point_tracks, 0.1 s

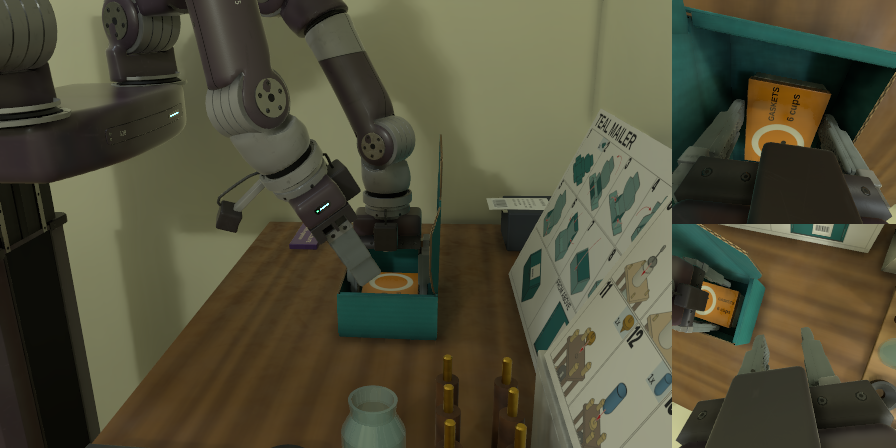R 24 42 717, 49 72 49, 32 38 -87, 41. L 79 97 934, 5 95 32, -99 -1 16, 91. Base. Camera 1225, -4 -95 -31
0: (302.2, 181.5, 0.658)
1: (347.4, 248.8, 0.744)
2: (365.9, 271.7, 0.691)
10: (386.6, 211.6, 0.896)
11: (351.4, 287.3, 0.942)
12: (425.6, 289.0, 0.925)
base: (0.000, 0.000, 0.000)

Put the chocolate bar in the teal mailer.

0: (302.0, 181.5, 0.658)
1: (347.5, 248.8, 0.744)
2: (365.9, 271.7, 0.690)
10: (386.3, 206.3, 0.893)
11: (351.0, 282.4, 0.940)
12: (425.4, 284.0, 0.922)
